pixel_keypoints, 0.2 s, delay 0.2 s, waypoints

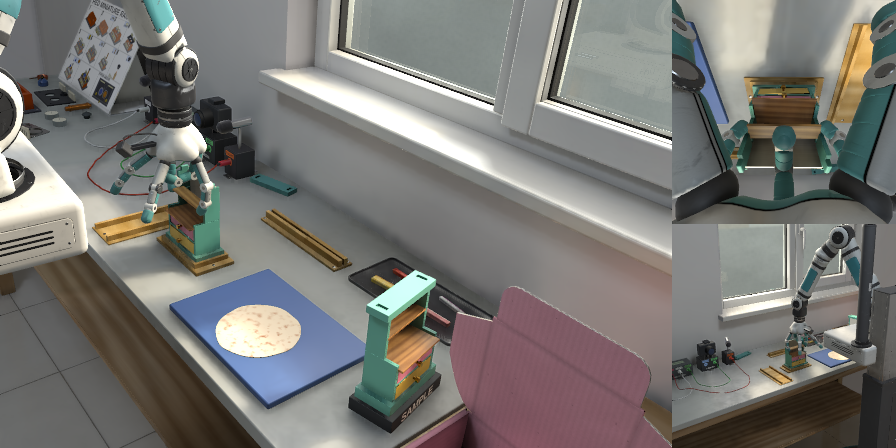R -295 -49 1240, -7 88 47, 24 -45 86, 118, tips 0 -122 126, 110 -35 131, 36 45 147, 13 -17 94, -53 -20 148. Base. Camera 1461, 7 -88 -47

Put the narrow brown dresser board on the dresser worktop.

R340370500324486495361436505t500499499i502499499m513520498r500500500l476494498 B501500500
